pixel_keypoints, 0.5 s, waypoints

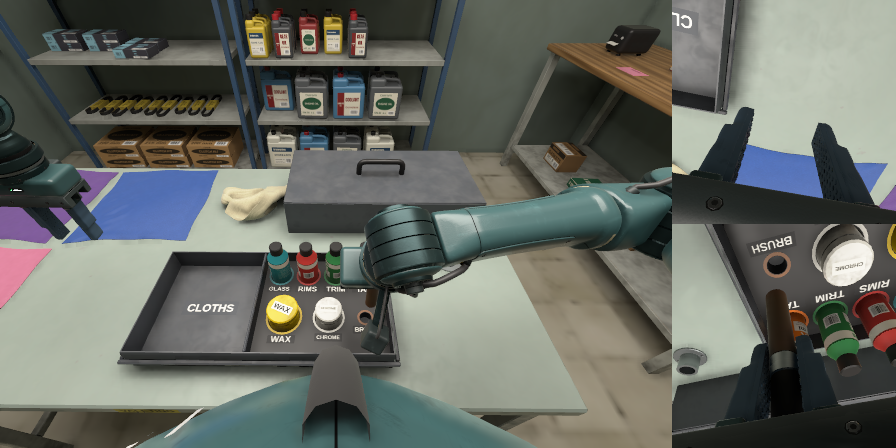R 61 90 460, 0 34 94, -100 -1 0, 20. L -439 12 486, -1 71 70, -100 -2 1, 48. Base. Head 0 45. Camera 539, 0 -71 -71

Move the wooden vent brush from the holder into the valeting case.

R541588581541603562521602561 L187421498222509499261510499 B499500500 E500499
